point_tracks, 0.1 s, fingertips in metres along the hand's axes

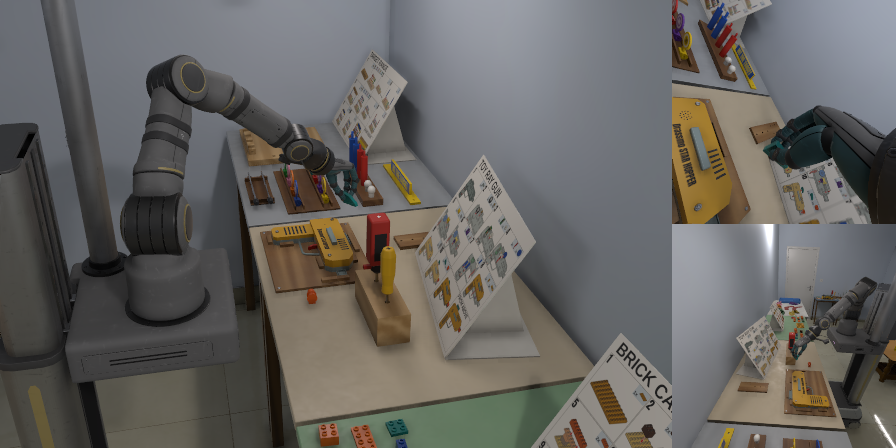R 22 -69 1671, 19 83 52, 74 -47 47, 3, tips 13 32 105, 20 47 105, 6 48 105. Base. Camera 901, -1 -89 -46
0: (334.3, 147.7, 1.608)
1: (340.7, 195.6, 1.665)
2: (348.0, 191.0, 1.676)
3 thumb: (0.013, 0.032, 0.105)
4 index: (0.020, 0.047, 0.105)
5 middle: (0.006, 0.048, 0.105)
base: (0.000, 0.000, 0.000)

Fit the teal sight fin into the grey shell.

0: (338.9, 141.9, 1.616)
1: (350.7, 187.2, 1.678)
2: (356.8, 182.6, 1.686)
3 thumb: (0.016, 0.045, 0.100)
4 index: (0.019, 0.040, 0.103)
5 middle: (0.005, 0.042, 0.102)
